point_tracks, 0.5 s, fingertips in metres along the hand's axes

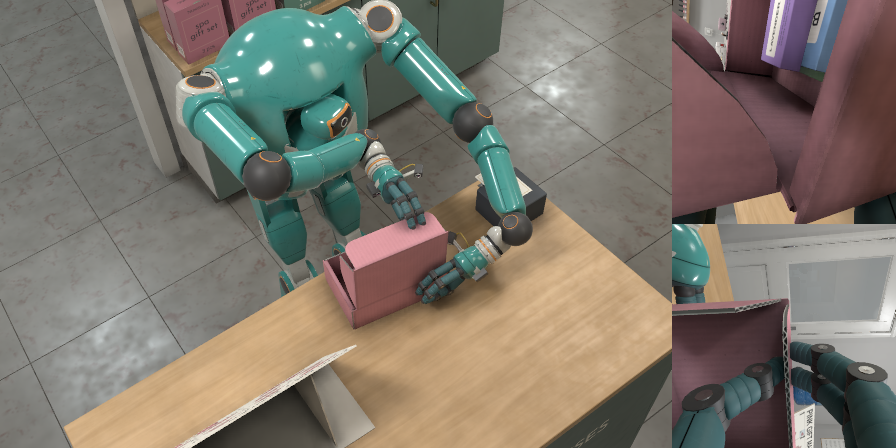R 161 0 1591, 42 74 -53, -5 -57 -82, 0, tips 0 -4 142, 12 10 147, -12 11 146. L 197 154 1683, -78 61 12, 37 30 88, 20, tips 0 19 146, 12 -18 147, -12 -18 147. Base. Camera 1459, -8 -63 -77
0: (387.4, 181.2, 1.655)
1: (414.0, 225.6, 1.599)
2: (414.4, 220.1, 1.583)
3 thumb: (0.000, -0.004, 0.142)
4 index: (0.012, 0.010, 0.147)
5 middle: (-0.012, 0.011, 0.146)
10: (471.2, 260.8, 1.669)
11: (429.0, 296.6, 1.701)
12: (424.1, 292.6, 1.666)
13 thumb: (0.000, 0.019, 0.146)
14 index: (0.012, -0.018, 0.147)
15 middle: (-0.012, -0.018, 0.147)
base: (0.000, 0.000, 0.000)

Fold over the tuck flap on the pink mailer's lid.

0: (391.2, 200.6, 1.683)
1: (417.6, 239.1, 1.609)
2: (417.3, 232.5, 1.595)
3 thumb: (0.000, 0.007, 0.136)
4 index: (0.012, -0.009, 0.136)
5 middle: (-0.012, -0.009, 0.136)
10: (471.2, 260.5, 1.668)
11: (429.1, 296.6, 1.700)
12: (424.2, 292.4, 1.665)
13 thumb: (0.000, 0.019, 0.145)
14 index: (0.012, -0.017, 0.147)
15 middle: (-0.012, -0.018, 0.146)
